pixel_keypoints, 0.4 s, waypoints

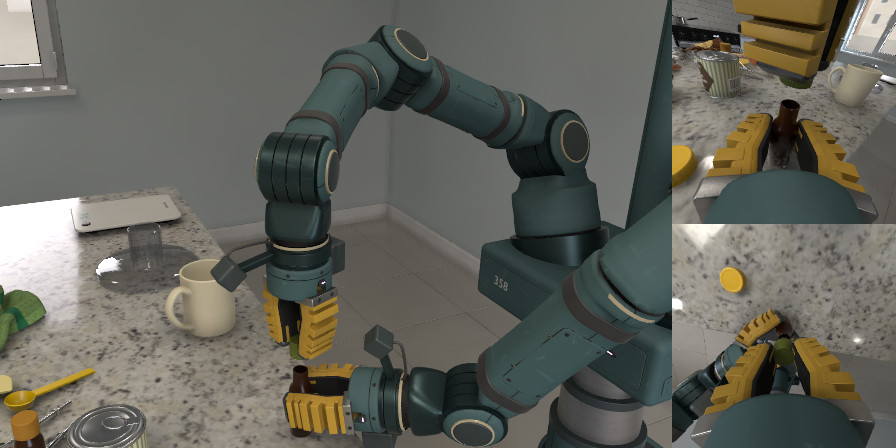R -40 127 700, -1 93 37, -72 -26 65, 17. L -39 199 728, -96 3 29, 26 -35 90, 24. Camera 500, 1 -93 -36

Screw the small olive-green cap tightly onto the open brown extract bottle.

R462543511471694516455681505 L567762500470745489463764512
